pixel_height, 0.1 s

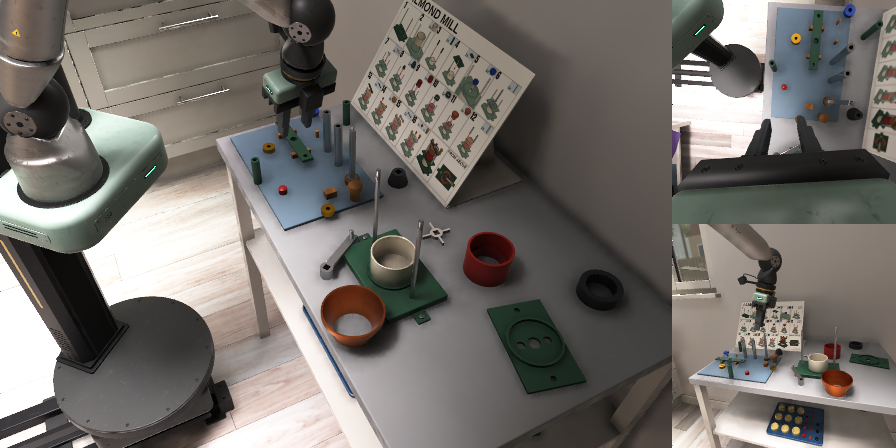R -77 583 826, -15 96 22, 82 0 57, 36. Camera 806, -1 71 71, 100 1 0

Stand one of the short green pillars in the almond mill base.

R277127190509512506500
